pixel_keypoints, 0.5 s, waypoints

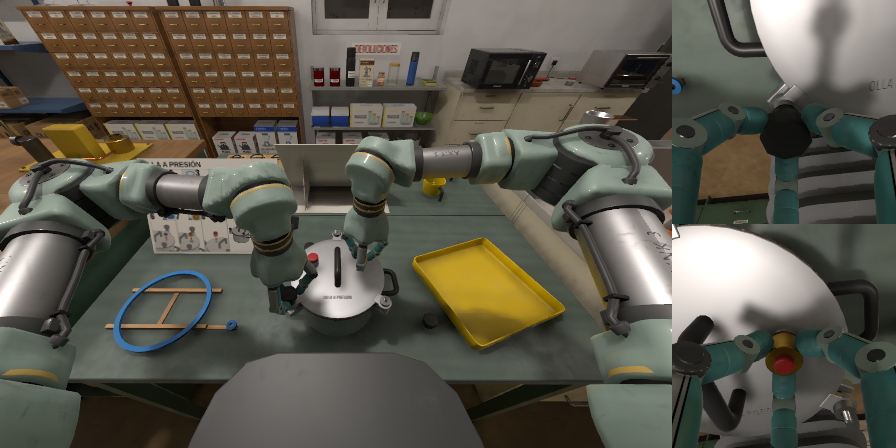R 62 80 529, 0 74 67, 74 46 -50, 19, tips 0 -17 146, 15 8 145, -16 9 146. L -97 140 453, 0 74 67, 93 -25 27, 28, tips 0 22 145, 16 -11 144, -21 -10 146. Base. Head 0 42. Camera 575, 0 -74 -68

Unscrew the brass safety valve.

R530491496521552471530547522t500512494i488494493m516492491 L441544494453591509450612483t500470482i467518474m537523470 B500500500 E500500
